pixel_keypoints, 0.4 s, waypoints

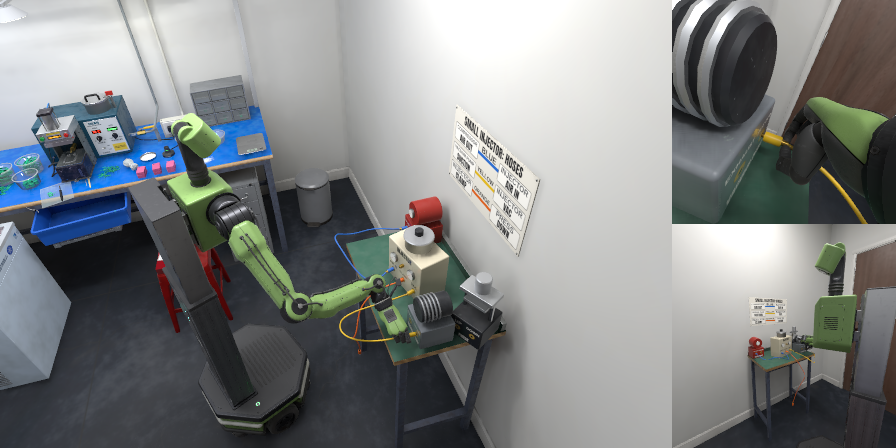R 244 399 1498, 39 77 51, 23 45 -86, 0, tips 16 37 105, 19 53 107, 7 45 63, -10 43 56. Base. Camera 2131, -7 -76 -65

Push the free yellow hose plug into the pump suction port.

R559637502569668502571674502t505521486i505479485m500500500r500500500 B500500500
